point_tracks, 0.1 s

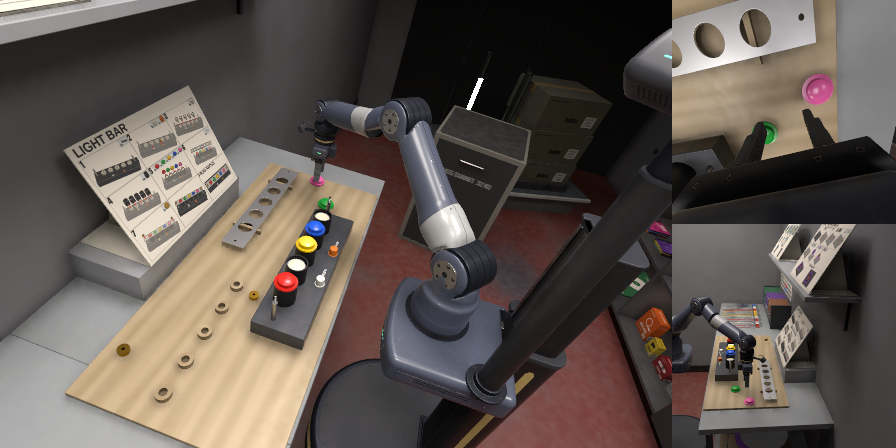R -59 -174 1294, -16 76 63, 19 -60 78, 54. Base. Camera 795, 17 -76 -63
0: (322.7, 140.5, 1.219)
1: (315.3, 177.5, 1.265)
2: (320.2, 166.8, 1.323)
base: (0.000, 0.000, 0.000)

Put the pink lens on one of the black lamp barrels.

0: (323.2, 137.9, 1.262)
1: (315.9, 173.6, 1.309)
2: (320.6, 163.3, 1.366)
